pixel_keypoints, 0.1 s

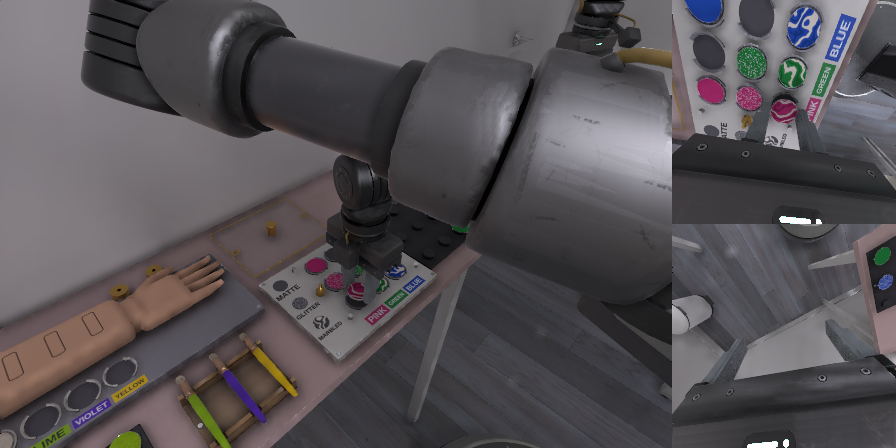R 466 -258 800, -2 78 63, -89 27 -37, 110. L 38 101 636, -2 78 63, 69 47 -55, 35. Base. Camera 521, 2 -78 -63

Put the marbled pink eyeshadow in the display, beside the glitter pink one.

R751214500 L527508503534606505511580500 B500500500
